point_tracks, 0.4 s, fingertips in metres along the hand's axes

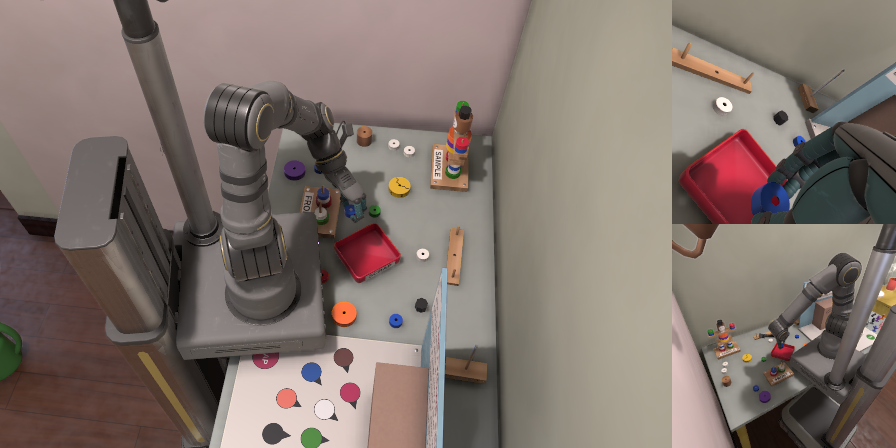R 34 -31 1335, 1 57 82, 60 65 -46, 22, tips 12 20 105, 18 54 106, 3 55 105. Base. Camera 1961, -1 -56 -83
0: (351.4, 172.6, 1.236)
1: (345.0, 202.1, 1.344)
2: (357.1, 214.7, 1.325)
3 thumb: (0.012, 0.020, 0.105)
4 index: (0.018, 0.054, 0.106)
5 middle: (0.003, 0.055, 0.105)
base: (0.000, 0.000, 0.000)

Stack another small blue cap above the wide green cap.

0: (317.8, 153.5, 1.260)
1: (315.7, 186.1, 1.365)
2: (323.3, 194.0, 1.352)
3 thumb: (0.013, 0.028, 0.103)
4 index: (0.018, 0.048, 0.105)
5 middle: (0.003, 0.054, 0.105)
